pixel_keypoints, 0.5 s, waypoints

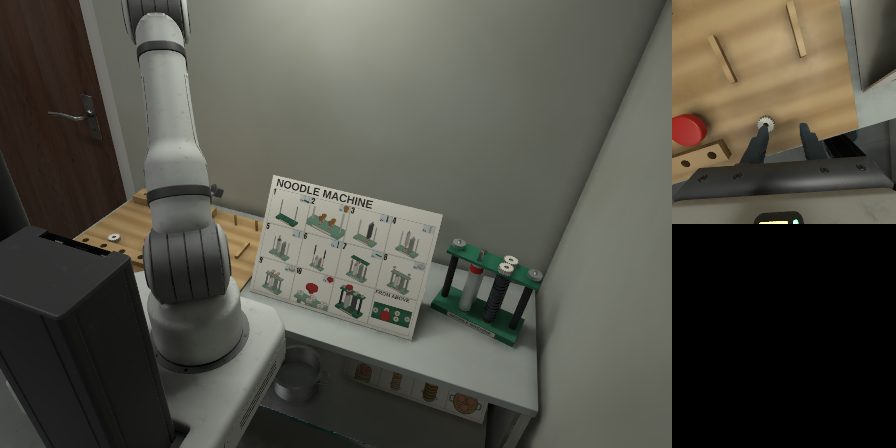R -358 73 1141, -6 82 57, 83 35 -43, 44. Base. Camera 814, 6 -82 -57

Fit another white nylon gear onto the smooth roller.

R342492517340541516357556517
